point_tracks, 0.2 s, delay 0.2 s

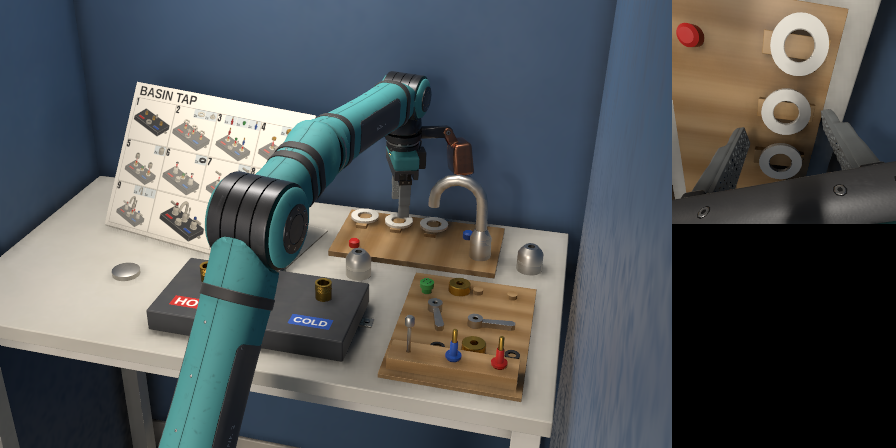R 129 -44 1702, 0 88 47, -9 -47 88, 72. Camera 837, 0 -88 -47
0: (401.6, 145.6, 1.646)
1: (403.2, 211.6, 1.662)
2: (395.8, 190.9, 1.743)

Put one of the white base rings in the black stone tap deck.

0: (401.5, 152.4, 1.655)
1: (403.1, 218.0, 1.671)
2: (396.5, 197.1, 1.752)
